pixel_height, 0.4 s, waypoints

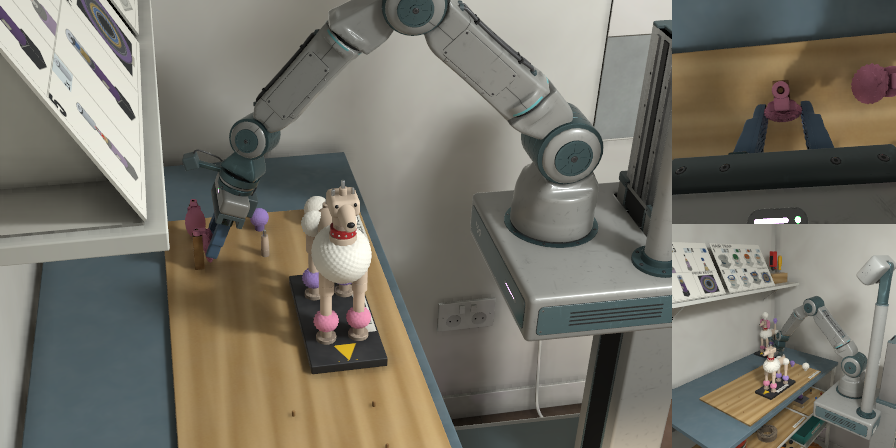R -216 978 1510, -37 93 -7, -18 0 98, 34. Camera 1037, 0 53 85, 100 0 0

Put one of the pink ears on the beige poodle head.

R210229089502500500466
